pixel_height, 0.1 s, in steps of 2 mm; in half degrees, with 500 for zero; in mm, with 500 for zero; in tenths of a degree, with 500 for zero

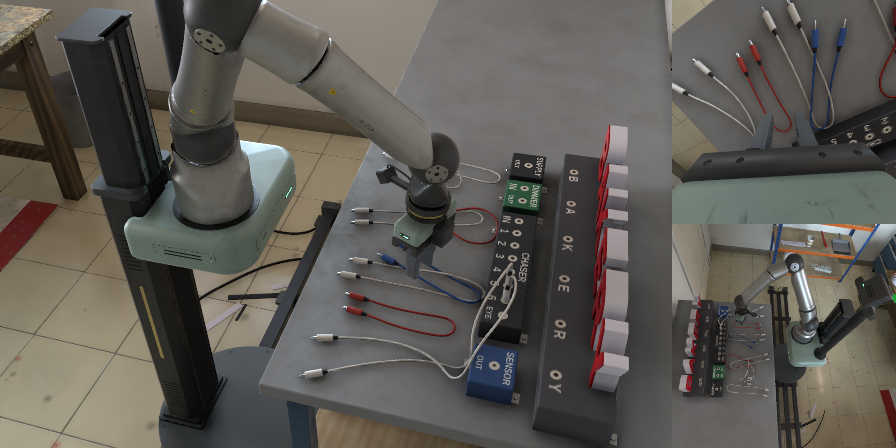R 109 834 869, -5 100 4, 64 0 77, 30. Base. Camera 1764, -2 65 76, 100 4 0

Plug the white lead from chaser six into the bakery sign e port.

R405270464510493513500 B500500500
